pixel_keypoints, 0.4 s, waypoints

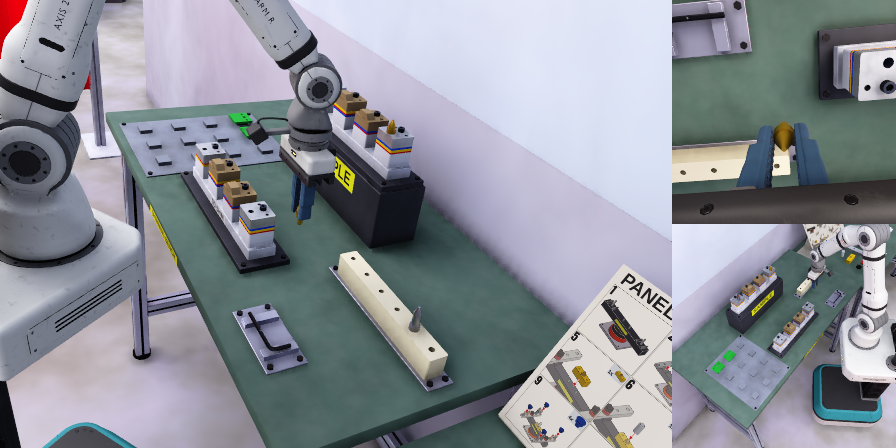R -59 -26 1031, -12 84 53, -47 -52 72, 17. Base. Camera 691, 13 -84 -53

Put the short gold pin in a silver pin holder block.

R428348551425446554421437542 B500500500
